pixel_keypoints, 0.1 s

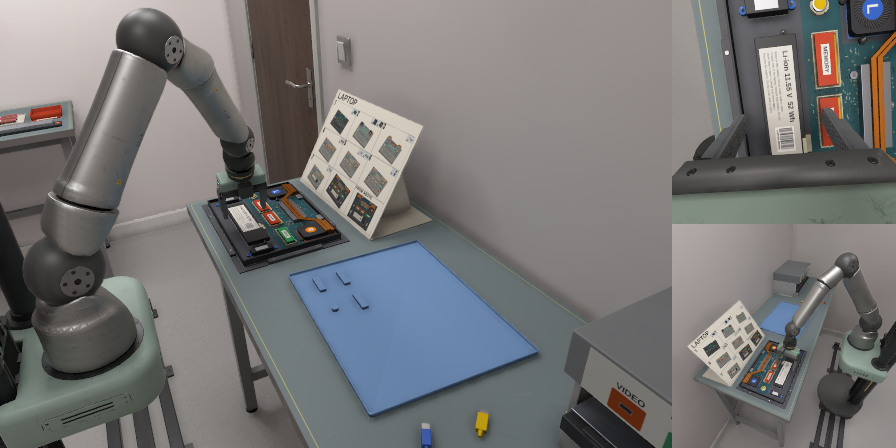R -237 -40 1299, -7 68 73, 91 -26 32, 90. Base. Camera 648, -5 -87 -49

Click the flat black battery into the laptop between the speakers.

R395395480383459486425442476 B500500500
